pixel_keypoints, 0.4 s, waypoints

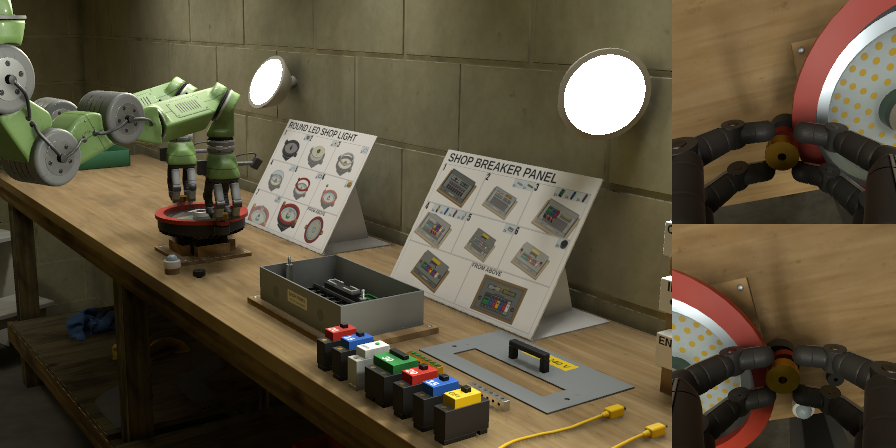R -248 -9 2042, 0 98 22, 37 21 -90, 13, tips 18 -15 130, 18 15 130, -18 14 131, -18 -15 130. L -369 -51 2235, 0 98 22, 29 21 -93, 13, tips 18 14 130, 18 -15 131, -18 -14 131, -18 15 131. Base. Camera 544, 0 -98 -22

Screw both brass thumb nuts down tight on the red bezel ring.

R386412501380491497396494504t500501500i500500500m500500500r500500500 L345392500352467504342465497t500499500i500500500m500500500r500500500 B500500500
